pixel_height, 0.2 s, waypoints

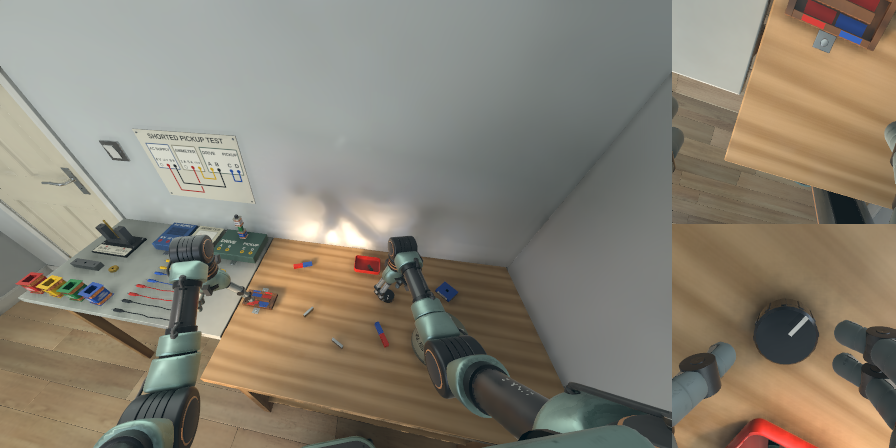R 199 740 454, 0 100 0, -86 0 -50, 63, tips 0 -40 145, 12 40 147, -12 40 147. L -336 632 349, 0 100 0, 99 0 14, 126, tips 0 75 145, 12 -74 147, -12 -74 147. Base. Camera 791, 0 67 74, 100 0 0

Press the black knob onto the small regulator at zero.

R388292030499501501491t500505500i500495500m500495500 L225300158 B500500500
